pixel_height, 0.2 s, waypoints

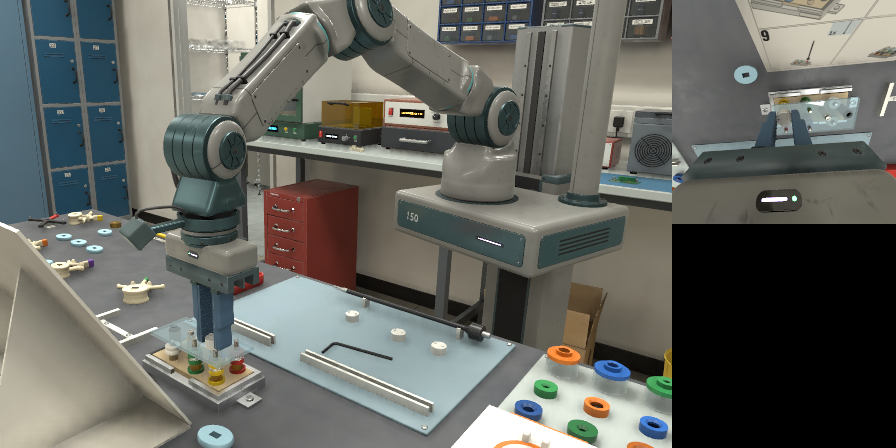R -141 304 591, 0 100 0, -78 0 62, 21. Camera 385, 0 27 96, 100 -2 0

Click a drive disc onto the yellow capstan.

R213338075500501500480
